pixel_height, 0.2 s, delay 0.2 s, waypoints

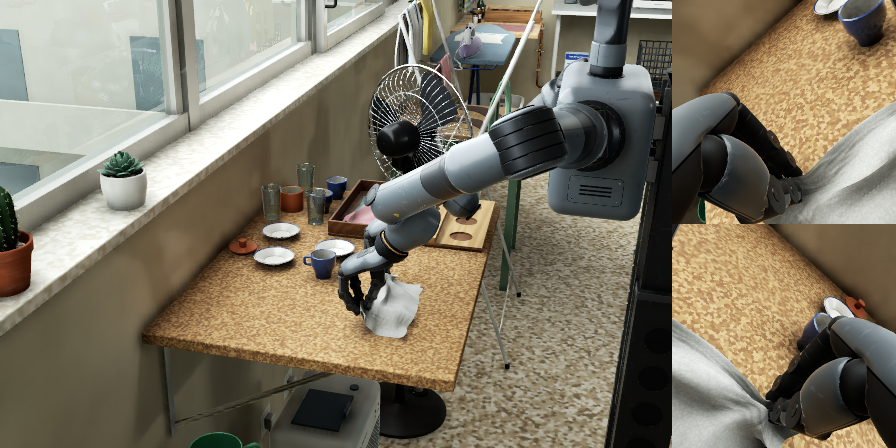R 98 746 1538, 0 100 -2, -98 0 22, 0, tips 16 41 124, 24 52 125, 6 52 125, -13 48 121. L 51 744 1382, 1 100 2, 94 0 -33, 0, tips 17 -37 123, 24 -51 125, 6 -52 125, -13 -47 121. Base. Camera 794, 0 39 92, 100 0 0

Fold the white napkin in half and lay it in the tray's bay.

R373268041499502500500t506534482i498479490m500489494r500501500 L353305038500500500500t504468484i498521490m500511494r500500500 B500500500
